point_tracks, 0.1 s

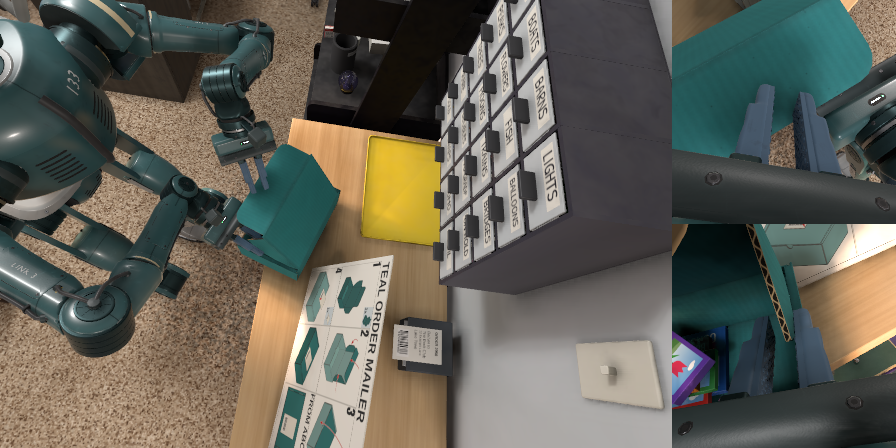R -174 52 824, 74 56 38, -45 82 -34, 16. L -163 -83 747, 15 77 62, -92 34 -21, 16. Base. Camera 917, 10 -35 -93
0: (215.1, 216.2, 0.778)
1: (263.9, 239.0, 0.830)
2: (255.7, 252.2, 0.818)
10: (239.4, 130.4, 0.672)
11: (248.9, 186.5, 0.743)
12: (265.5, 181.0, 0.750)
base: (0.000, 0.000, 0.000)

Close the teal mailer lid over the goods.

0: (206.8, 210.9, 0.770)
1: (256.6, 234.3, 0.822)
2: (248.2, 247.6, 0.810)
10: (239.7, 130.8, 0.673)
11: (249.2, 186.7, 0.744)
12: (265.7, 181.2, 0.751)
